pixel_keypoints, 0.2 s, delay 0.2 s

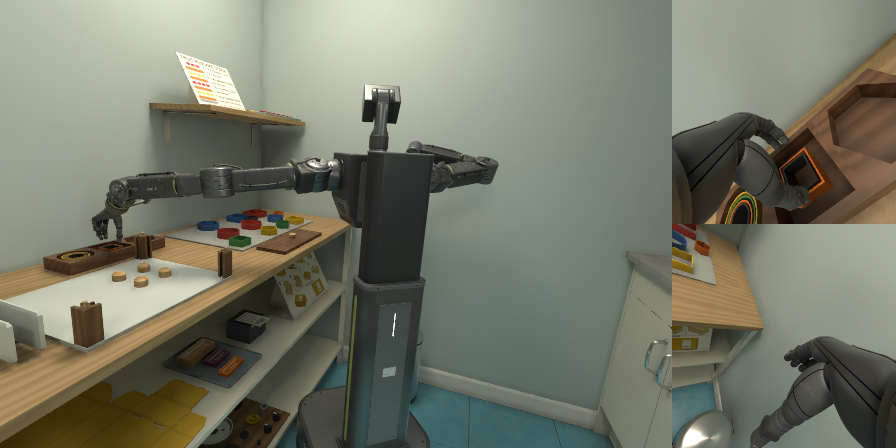R 285 -165 1664, -6 98 21, -33 -22 92, 81, tips 13 -10 103, 18 89 104, 3 90 105, -11 90 102, -24 88 86. L -736 46 1168, -7 97 22, 93 15 -33, 55, tips 13 -5 104, 20 -73 105, 5 -74 105, -8 -33 55, -18 -33 49. Base. Camera 406, 6 -97 -22

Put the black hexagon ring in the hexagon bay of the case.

R562407500565448500555444500 L302457570310509566299504570t500500500i500500500m500501500r500500500l500500501 B500500500
